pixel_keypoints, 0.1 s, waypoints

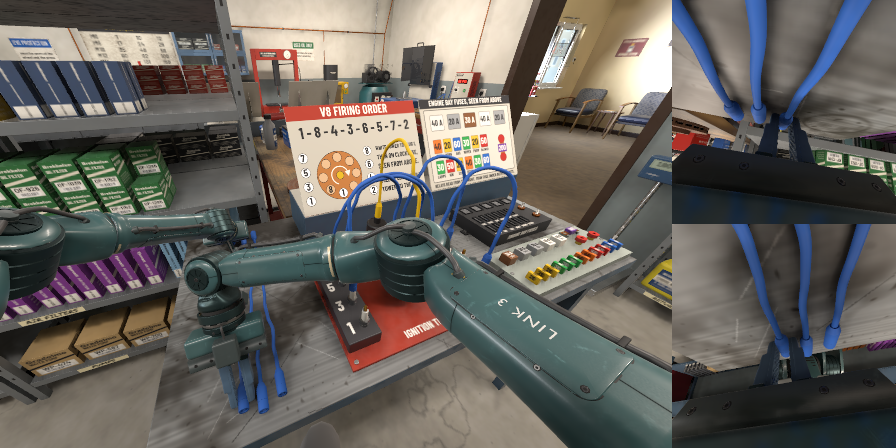R -155 280 388, 19 98 8, 93 -20 32, 15. L -326 48 738, -26 22 94, -93 20 -31, 15. Base. Camera 1343, 0 -83 -55

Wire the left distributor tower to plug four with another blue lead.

R390649506399755510412748498 L389511503393523505400520499 B500500500
